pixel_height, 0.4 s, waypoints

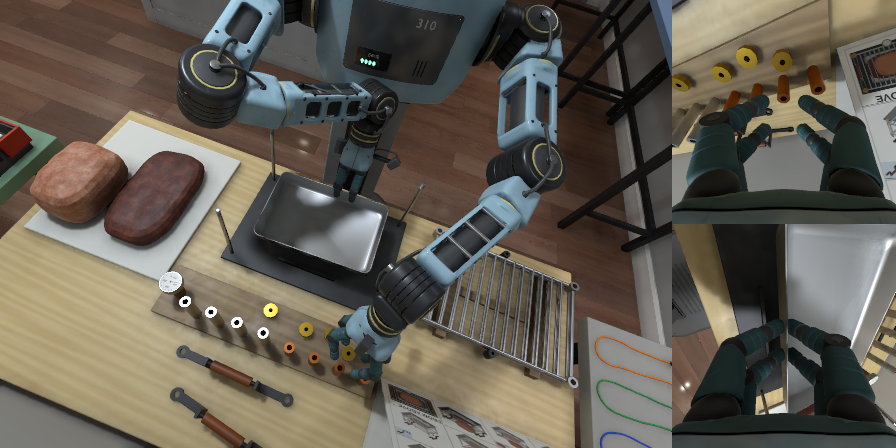R 107 638 444, -13 93 -36, -31 -38 -87, 0, tips 19 -6 130, 19 7 131, -19 8 131, -19 -5 131. L 110 628 84, -22 94 -26, 77 0 -64, 29, tips 19 22 131, 19 -23 131, -19 -23 131, -19 23 131. Base. Camera 744, 11 87 49, 99 -13 0

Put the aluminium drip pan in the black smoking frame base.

R344193099499500501500t500516492i500470479m500467477r500530479 L351354117500500500499t500500500i500500500m500500500r500500500 B500500500
